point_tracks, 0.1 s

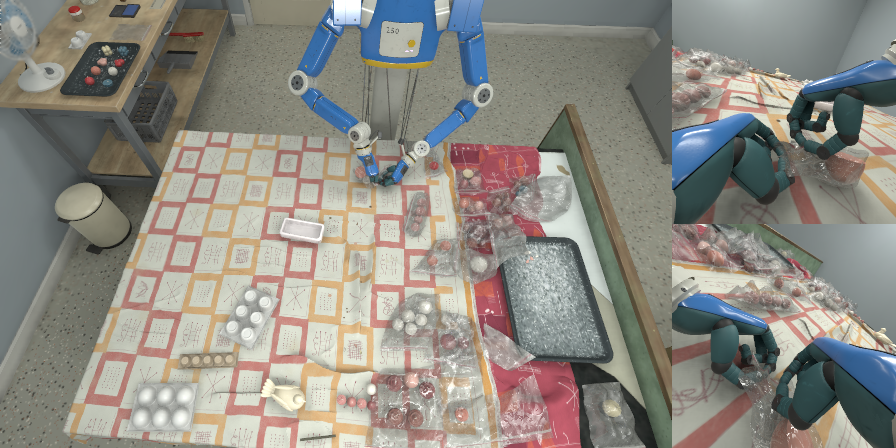R 160 -196 1619, 13 43 90, 26 86 -44, 0, tips 17 40 107, 19 53 108, 6 45 62. L 185 -192 1638, -83 23 50, 6 -86 51, 0, tips 17 -43 106, 19 -54 107, 6 -45 63. Base. Camera 2072, -1 -51 -86
0: (370.8, 162.0, 1.511)
1: (371.2, 175.9, 1.623)
2: (372.6, 179.6, 1.614)
3: (0.017, 0.040, 0.107)
4: (0.019, 0.053, 0.108)
5: (0.006, 0.045, 0.062)
10: (402.4, 170.8, 1.578)
11: (377.2, 177.4, 1.643)
12: (377.2, 181.0, 1.633)
13: (0.017, -0.043, 0.106)
14: (0.019, -0.054, 0.107)
15: (0.006, -0.045, 0.063)
base: (0.000, 0.000, 0.000)

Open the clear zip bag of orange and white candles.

0: (370.5, 162.1, 1.510)
1: (371.0, 176.0, 1.622)
2: (372.3, 179.8, 1.613)
3: (0.021, 0.060, 0.092)
4: (0.023, 0.035, 0.094)
5: (0.006, 0.045, 0.063)
10: (402.8, 171.1, 1.580)
11: (377.6, 177.7, 1.645)
12: (377.6, 181.3, 1.635)
13: (0.020, -0.061, 0.094)
14: (0.022, -0.038, 0.096)
15: (0.006, -0.045, 0.062)
